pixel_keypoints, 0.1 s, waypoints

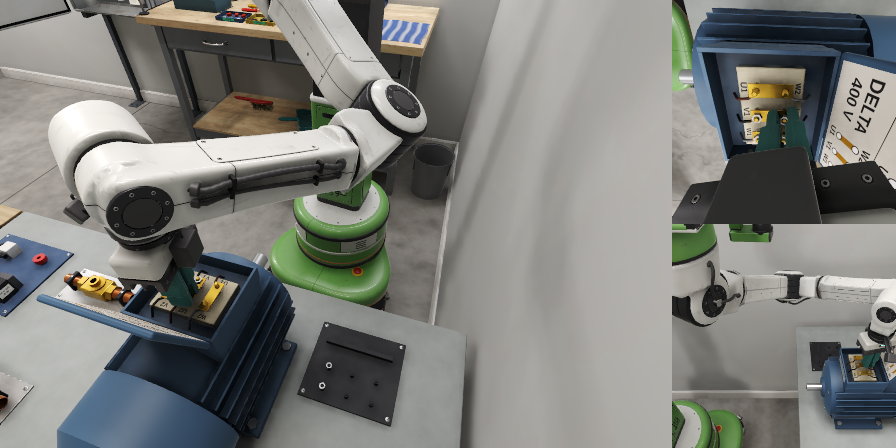R -207 92 474, -1 70 71, -9 71 -70, 9. Base. Camera 664, 0 -70 -71

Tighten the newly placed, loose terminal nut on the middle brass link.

R314511498354596485340606513 B500500500
